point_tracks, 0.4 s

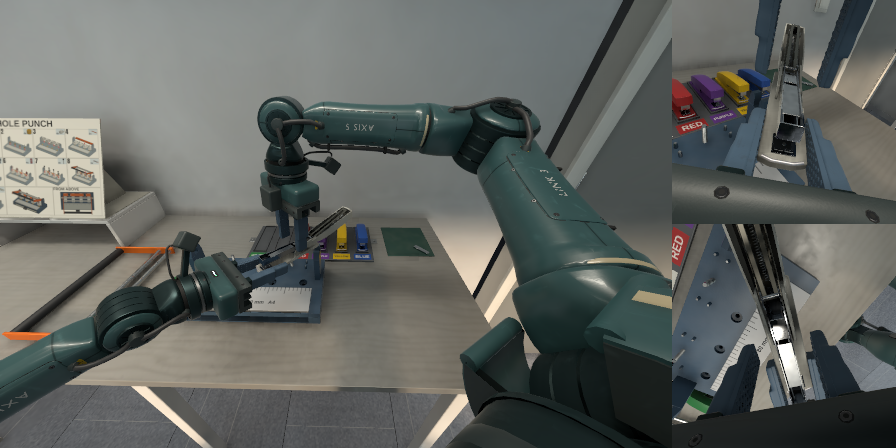R -85 26 436, -4 85 52, 69 40 -60, 46. L -118 76 431, 70 -22 68, 70 40 -60, 34. Base. Camera 1344, 0 -83 -55
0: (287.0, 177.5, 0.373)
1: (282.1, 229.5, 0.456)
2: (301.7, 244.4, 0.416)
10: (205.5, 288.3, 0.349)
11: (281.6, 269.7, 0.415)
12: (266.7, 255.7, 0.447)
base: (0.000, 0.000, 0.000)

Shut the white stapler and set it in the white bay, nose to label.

0: (320.6, 171.3, 0.422)
1: (312.8, 218.4, 0.508)
2: (332.8, 230.7, 0.468)
10: (205.6, 288.3, 0.349)
11: (279.6, 267.6, 0.418)
12: (268.5, 257.2, 0.442)
